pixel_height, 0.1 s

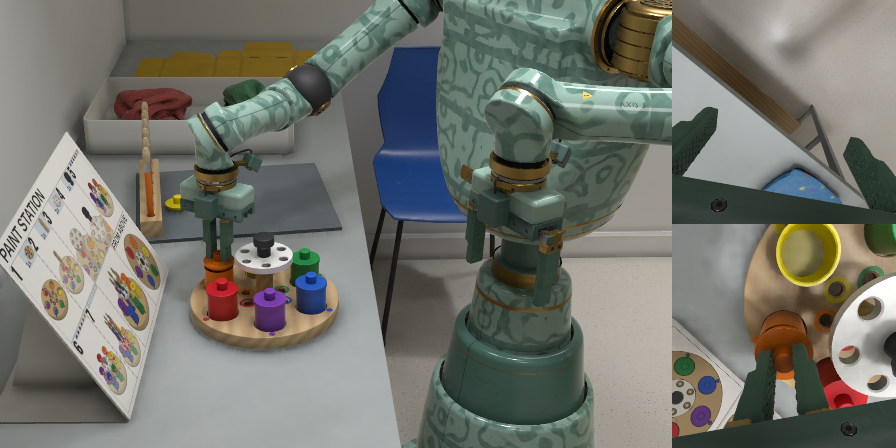R -181 750 1390, -1 100 -1, 91 1 -41, 16. L 215 571 1013, -1 100 0, 54 0 -84, 110. Base. Camera 843, 1 45 89, 100 -1 0

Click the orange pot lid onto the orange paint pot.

R218255085500500500492 L506272272 B500500500
